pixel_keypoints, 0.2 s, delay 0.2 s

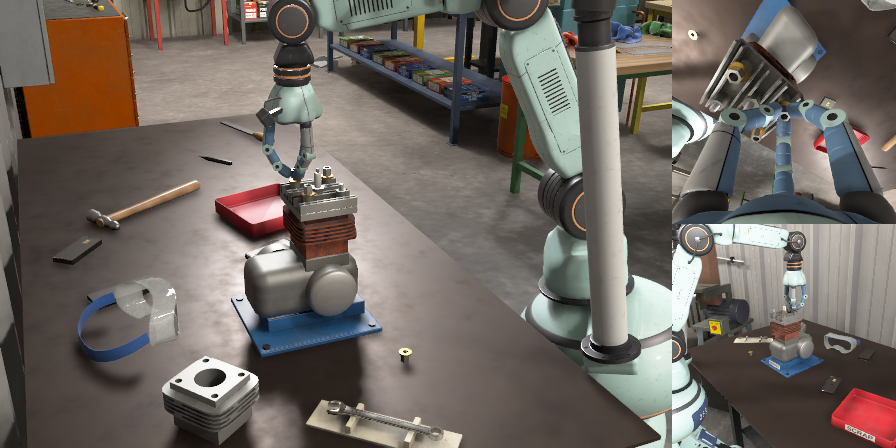R -69 -92 1281, 1 91 42, -56 -34 75, 7, tips 0 -11 146, 10 6 145, -10 5 146. Base. Camera 711, 0 -91 -41

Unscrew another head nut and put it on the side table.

R457313500464417507452417492t500515492i483490489m518490488 B500500500
